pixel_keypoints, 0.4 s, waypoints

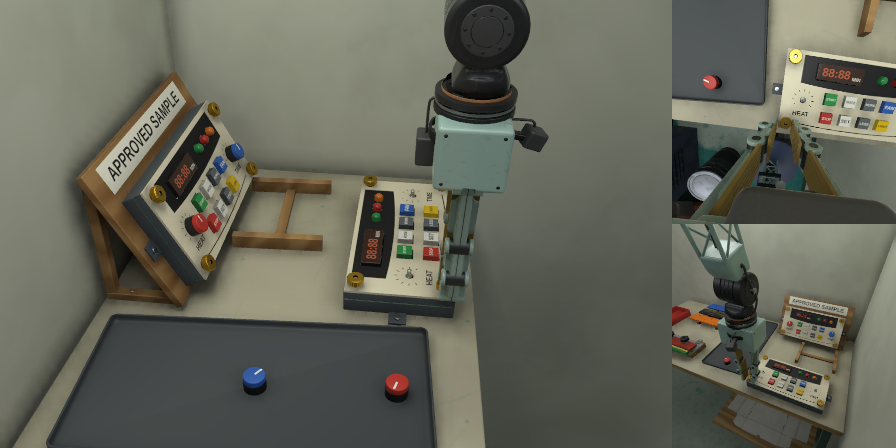R 153 68 871, 0 83 56, 12 -56 82, 28. Base. Camera 604, 0 -83 -56

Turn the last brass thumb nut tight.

R605452512597583512597553508 B500500501
